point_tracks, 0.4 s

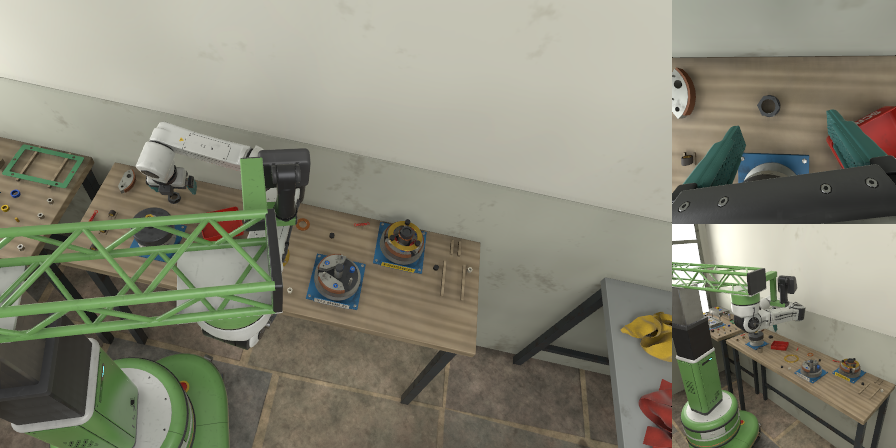R -466 -106 1450, -9 22 97, 100 6 8, 94. Base. Camera 1313, 10 -53 -84
0: (164.6, 173.7, 1.334)
1: (154.7, 185.4, 1.446)
2: (194.6, 188.0, 1.455)
base: (0.000, 0.000, 0.000)

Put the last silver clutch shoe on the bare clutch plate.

0: (125.8, 165.7, 1.364)
1: (121.7, 172.7, 1.482)
2: (160.0, 178.5, 1.484)
